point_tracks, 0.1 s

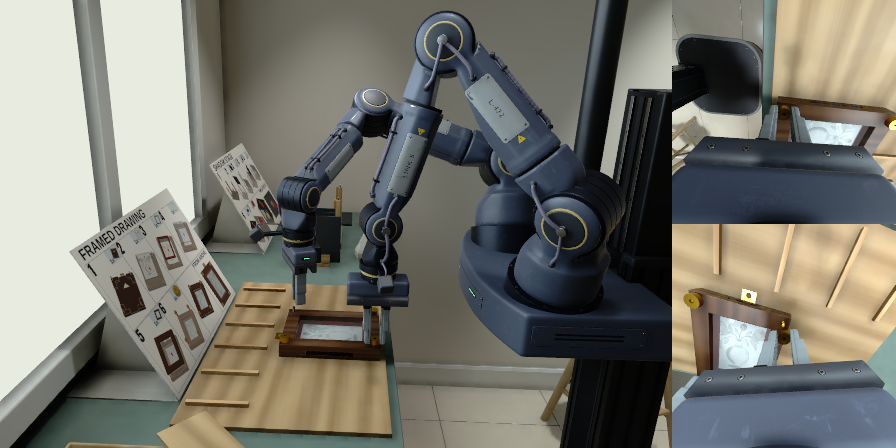R -79 155 1118, -2 96 29, -32 -28 91, 18. L 74 212 987, -2 95 30, -100 -3 2, 18. Base. Camera 549, 2 -96 -30
0: (297.7, 242.2, 1.083)
1: (300.1, 299.0, 1.101)
2: (295.7, 291.9, 1.135)
10: (376.9, 276.4, 0.952)
11: (364.2, 334.9, 0.988)
12: (384.1, 335.5, 0.987)
base: (0.000, 0.000, 0.000)

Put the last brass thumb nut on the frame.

0: (295.7, 242.5, 1.081)
1: (297.1, 297.7, 1.107)
2: (294.8, 293.9, 1.125)
10: (376.8, 276.3, 0.952)
11: (368.8, 334.9, 0.988)
12: (379.4, 335.2, 0.987)
